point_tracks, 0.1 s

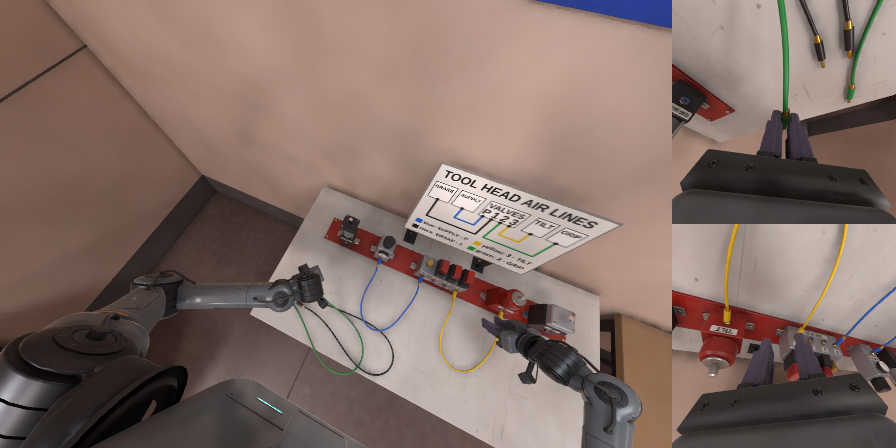R 500 317 718, -5 0 100, -99 11 -5, 32. L -109 181 829, -17 3 98, -91 37 -17, 12. Base. Camera 949, 0 -40 -91
0: (524.4, 341.9, 0.598)
1: (498.6, 321.0, 0.719)
2: (483.2, 323.1, 0.717)
10: (307.1, 279.1, 0.711)
11: (301.5, 273.7, 0.826)
12: (309.5, 270.2, 0.831)
base: (0.000, 0.000, 0.000)

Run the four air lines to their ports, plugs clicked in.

0: (524.4, 342.0, 0.598)
1: (498.6, 321.1, 0.719)
2: (483.2, 323.2, 0.716)
10: (319.6, 276.8, 0.703)
11: (317.0, 269.5, 0.822)
12: (322.4, 268.6, 0.823)
